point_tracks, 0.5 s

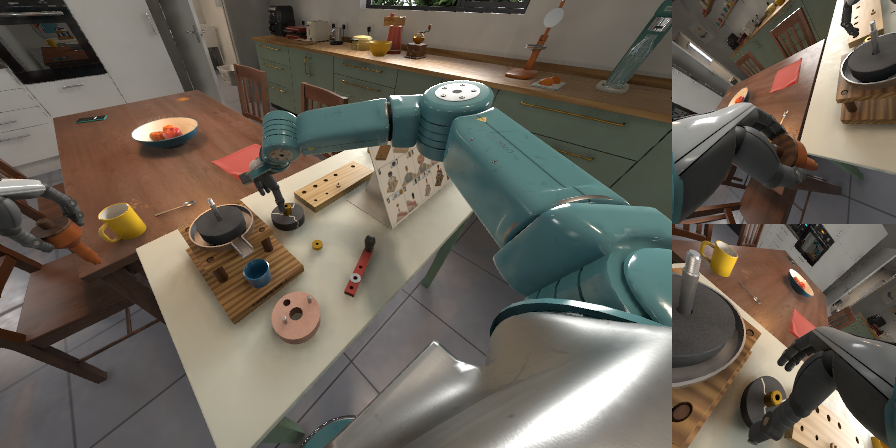R -178 -76 594, -1 68 74, -64 -57 52, 81, tips 15 -22 117, 21 73 125, 4 75 125. L -502 13 408, 0 70 71, 2 71 -70, 46, tips 15 -14 124, 21 -74 125, 4 -75 125. Base. Camera 493, 0 -70 -71
0: (256.6, 153.5, 0.506)
1: (277.5, 204.5, 0.569)
2: (259.0, 185.3, 0.620)
3: (0.015, -0.022, 0.117)
4: (0.021, 0.073, 0.125)
5: (0.004, 0.075, 0.125)
10: (-13.6, 173.7, 0.323)
11: (43.3, 244.3, 0.385)
12: (73.9, 217.7, 0.431)
13: (0.015, -0.014, 0.124)
14: (0.021, -0.074, 0.125)
15: (0.004, -0.075, 0.125)
base: (0.000, 0.000, 0.000)

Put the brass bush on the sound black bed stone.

0: (275.3, 161.1, 0.559)
1: (293.0, 204.5, 0.627)
2: (273.6, 192.5, 0.663)
3: (0.015, -0.004, 0.124)
4: (0.021, 0.074, 0.125)
5: (0.004, 0.074, 0.125)
10: (-13.9, 173.4, 0.322)
11: (46.9, 240.8, 0.390)
12: (70.6, 220.3, 0.425)
13: (0.017, -0.042, 0.118)
14: (0.020, -0.057, 0.121)
15: (0.004, -0.065, 0.122)
